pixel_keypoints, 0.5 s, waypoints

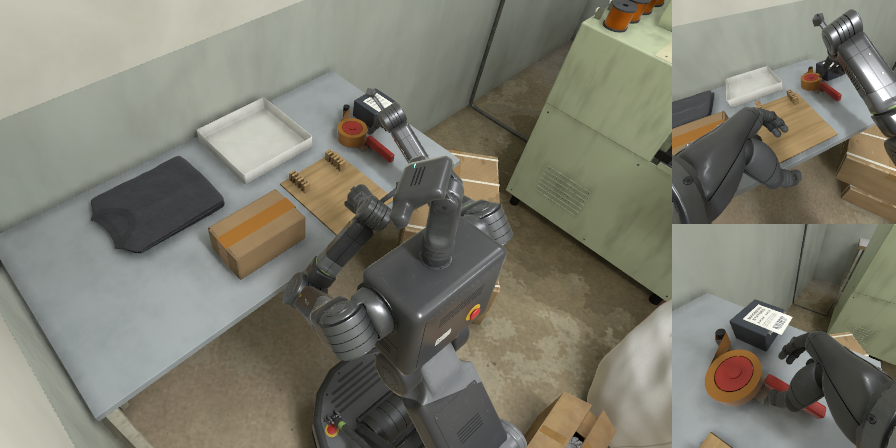R 142 -337 1744, -44 30 84, 64 -55 54, 51, tips 15 14 124, 24 79 126, 6 80 125, -10 40 67, -21 39 60. L 101 -52 1428, 30 29 91, 58 71 -41, 64, tips 15 -8 125, 24 -86 125, 6 -86 125, -10 -41 66, -21 -39 60. Base. Camera 2049, 5 -62 -78

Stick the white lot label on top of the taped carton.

R559313479533348478547332482t500500500i500500500m500500500r500500499l500500499 L524450500542486502526458499t500499500i500500500m500500500r500500499l499500499 B500500500
